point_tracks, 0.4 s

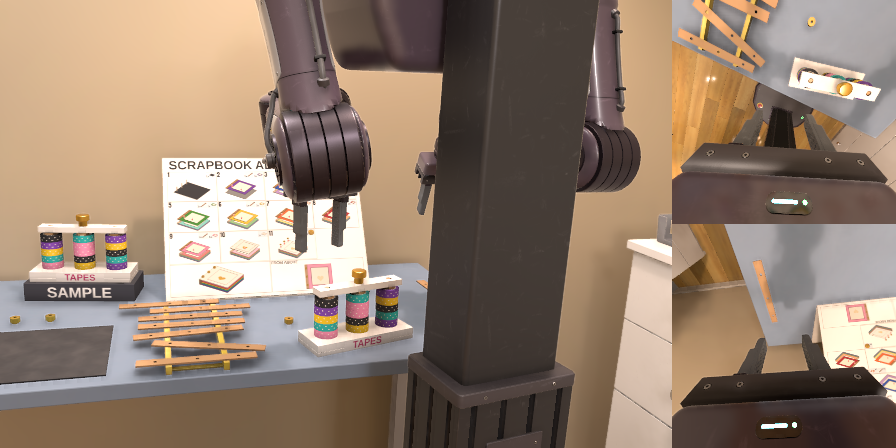R 204 -34 1334, -14 78 61, -97 2 -24, 51. L -26 27 1039, -4 97 23, 80 -11 59, 60. Base. Camera 472, 4 -97 -23
0: (448.8, 156.8, 1.261)
1: (450.6, 206.1, 1.343)
2: (418.4, 206.6, 1.325)
10: (320.9, 165.4, 1.011)
11: (338.5, 237.2, 1.062)
12: (297.6, 243.3, 1.015)
base: (0.000, 0.000, 0.000)

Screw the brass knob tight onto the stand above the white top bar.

done
